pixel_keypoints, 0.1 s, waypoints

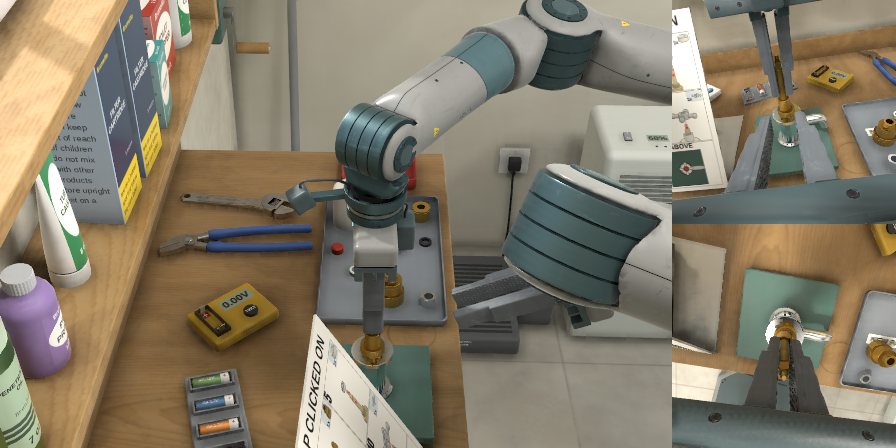R 46 116 1116, 1 78 62, 2 -62 78, 11. L 157 100 1097, -90 31 30, 4 -63 78, 26. Base. Camera 1775, -1 -78 -62

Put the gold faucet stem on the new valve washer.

R537525499536645503535628495 L723577500 B500501500
